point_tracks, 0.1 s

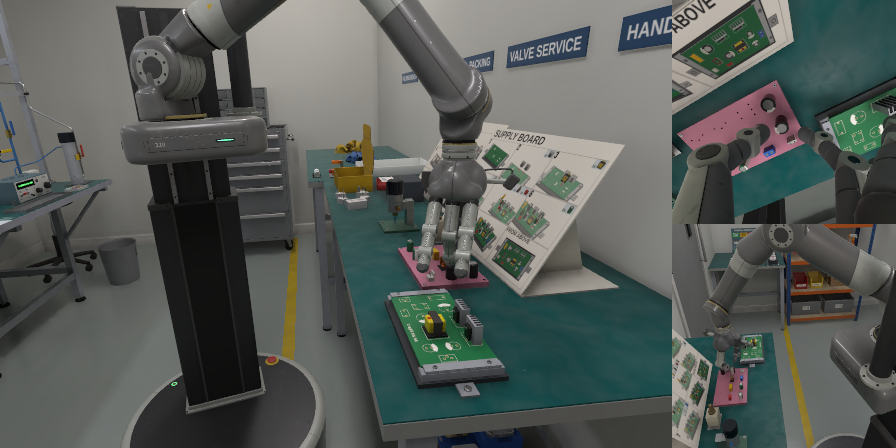R 225 52 734, 3 96 27, -43 25 -87, 37, tips 0 -31 176, 30 124 157, 0 29 178, -30 125 157. Base. Camera 1159, -4 -95 -31
0: (456.0, 188.1, 0.702)
1: (455.0, 245.5, 0.759)
2: (450.1, 254.8, 0.710)
3: (0.000, -0.031, 0.176)
4: (0.030, 0.124, 0.157)
5: (0.000, 0.029, 0.178)
6: (-0.030, 0.125, 0.157)
base: (0.000, 0.000, 0.000)

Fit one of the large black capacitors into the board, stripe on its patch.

0: (455.3, 194.6, 0.708)
1: (453.9, 251.9, 0.760)
2: (449.8, 259.9, 0.720)
3: (0.000, -0.028, 0.175)
4: (0.030, 0.123, 0.158)
5: (0.000, 0.024, 0.177)
6: (-0.030, 0.124, 0.158)
base: (0.000, 0.000, -0.001)
